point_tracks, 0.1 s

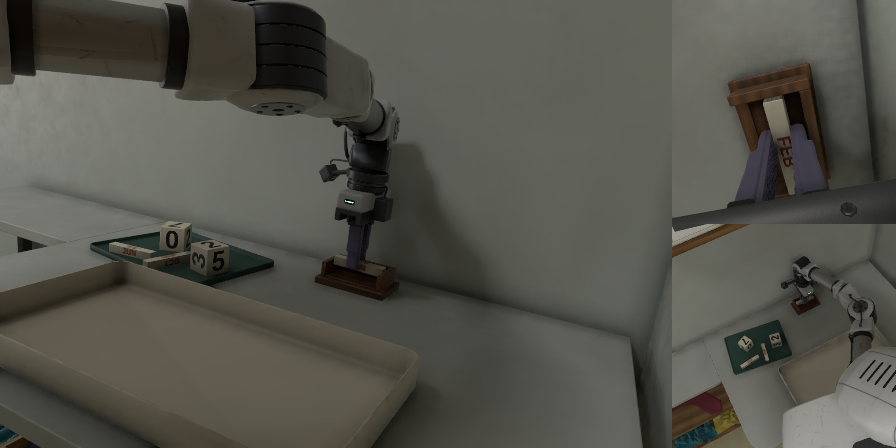R 33 60 876, -13 96 24, 46 -15 87, 14. Base. Camera 299, 10 -97 -23
0: (365.0, 188.9, 0.848)
1: (350.4, 260.9, 0.861)
2: (359.2, 256.6, 0.891)
base: (0.000, 0.000, 0.000)

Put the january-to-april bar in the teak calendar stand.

0: (362.8, 194.5, 0.853)
1: (350.5, 266.0, 0.867)
2: (357.7, 262.4, 0.892)
